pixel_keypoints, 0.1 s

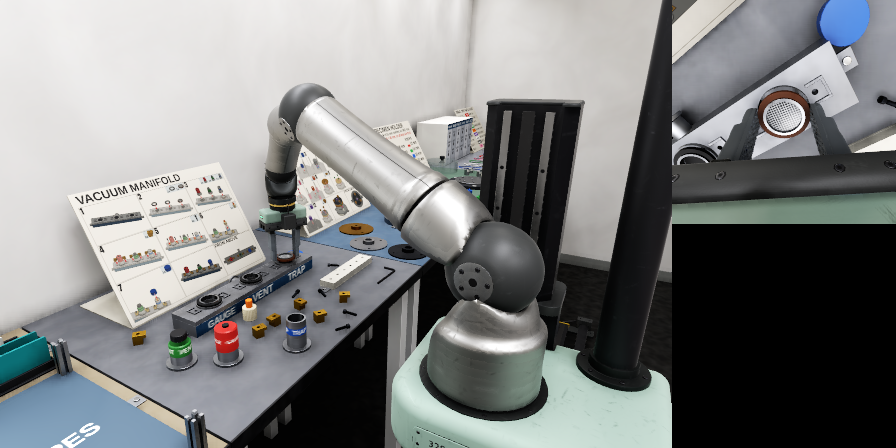R -131 75 1162, 1 95 30, 87 -16 47, 50. Base. Camera 494, -1 -95 -31

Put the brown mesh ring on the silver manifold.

R446477500438547502459540498 B500500500
